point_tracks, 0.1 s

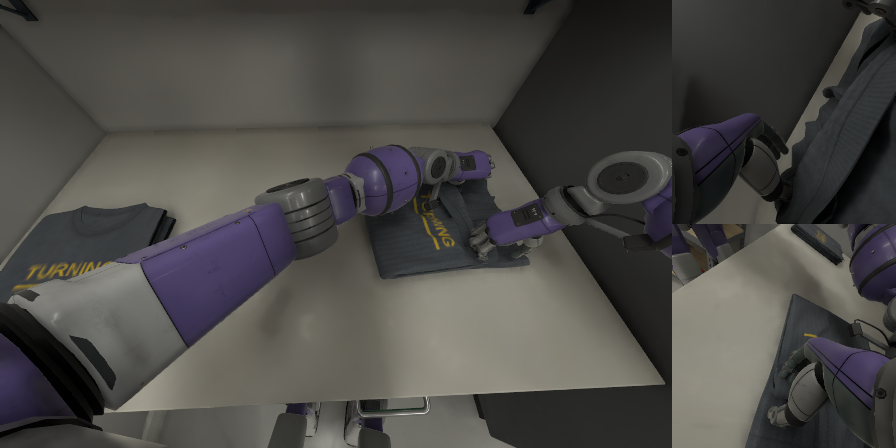R 349 62 478, 29 55 79, -95 5 31, 43, tips 15 17 124, 21 75 125, 5 75 125, -13 77 122. L 343 -121 594, 36 0 93, -92 18 35, 43, tips 15 -18 125, 21 -76 125, 4 -77 125, -12 -77 122. Base. Head 9 57. Camera 1274, 0 -54 -84
0: (518.6, 221.0, 0.384)
1: (516.2, 252.0, 0.468)
2: (481.6, 252.5, 0.488)
3: (0.015, 0.017, 0.124)
4: (0.021, 0.075, 0.125)
5: (0.005, 0.075, 0.125)
6: (-0.013, 0.077, 0.122)
10: (474.4, 166.4, 0.482)
11: (451.1, 180.1, 0.605)
12: (477.8, 174.2, 0.583)
13: (0.015, -0.018, 0.125)
14: (0.021, -0.076, 0.125)
15: (0.004, -0.077, 0.125)
16: (-0.012, -0.077, 0.122)
base: (0.000, 0.000, 0.000)
head: (0.150, 1.000)

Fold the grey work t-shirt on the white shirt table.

0: (528.1, 219.0, 0.374)
1: (520.5, 253.9, 0.459)
2: (484.8, 250.7, 0.479)
5: (0.004, 0.076, 0.125)
10: (476.9, 164.1, 0.473)
11: (452.9, 178.4, 0.596)
12: (479.8, 172.4, 0.574)
13: (0.015, -0.019, 0.125)
14: (0.021, -0.077, 0.125)
